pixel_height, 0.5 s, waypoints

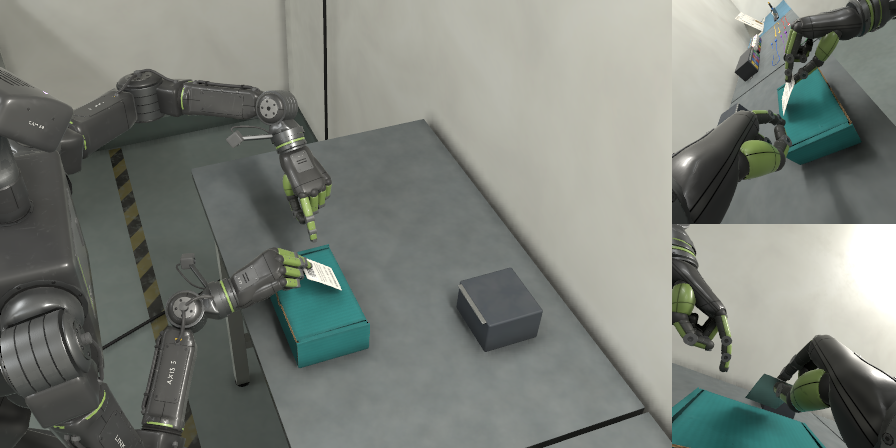R -63 1030 1021, 77 47 43, 50 -87 5, 0, tips 15 43 123, 16 53 125, 6 45 63, -10 42 56, -22 42 51. L -67 1048 1176, 6 99 -10, -50 11 86, 0, tips 33 -78 94, 29 -110 121, 5 -40 64, -10 -37 59, -22 -37 54. Base. Camera 1165, 0 67 74, 100 0 0

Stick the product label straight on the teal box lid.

R300278111496499505500t501509496i503487495m500499500r500500500l501499500 L313230113500500500500t500500500i500500500m500501500r500500500l500500500 B500500500
